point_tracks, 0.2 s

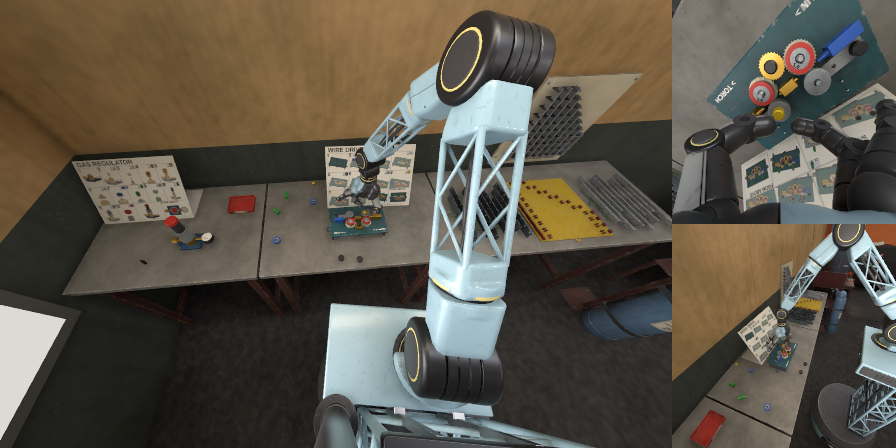R 127 -73 1021, 2 58 81, -78 -50 38, 17, tips 0 -22 158, 30 119 162, 0 19 160, -30 121 160. Base. Camera 1770, 0 -56 -83
0: (365.5, 188.0, 0.923)
1: (366.5, 208.8, 1.014)
2: (359.7, 204.9, 1.028)
3: (0.000, -0.022, 0.158)
4: (0.030, 0.119, 0.162)
5: (0.000, 0.019, 0.160)
6: (-0.030, 0.121, 0.160)
base: (0.000, 0.000, 0.000)

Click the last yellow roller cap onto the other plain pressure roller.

0: (354.7, 182.9, 0.917)
1: (357.0, 203.8, 1.010)
2: (349.9, 200.2, 1.022)
3: (0.000, -0.021, 0.158)
4: (0.030, 0.125, 0.158)
6: (-0.030, 0.124, 0.158)
